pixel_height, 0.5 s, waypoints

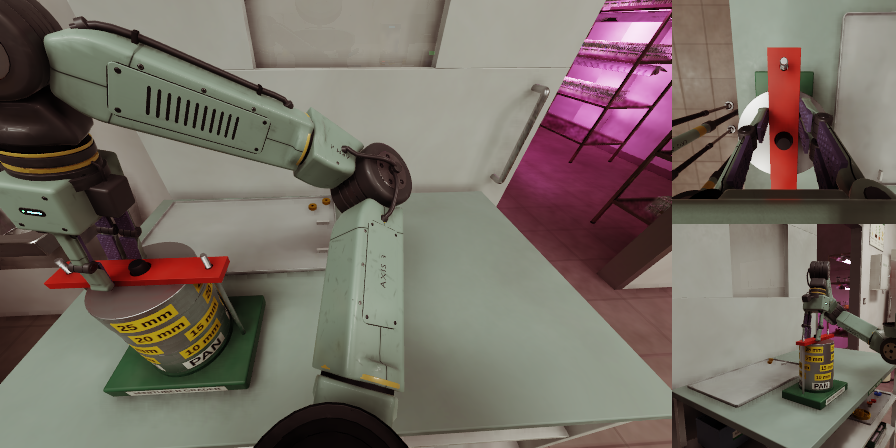R -299 246 210, -22 98 -2, -5 1 100, 37. Base. Head -3 40. Camera 488, 0 64 77, 100 0 0

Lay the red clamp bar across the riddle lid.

R112263241500499501512 B500500500 E499500
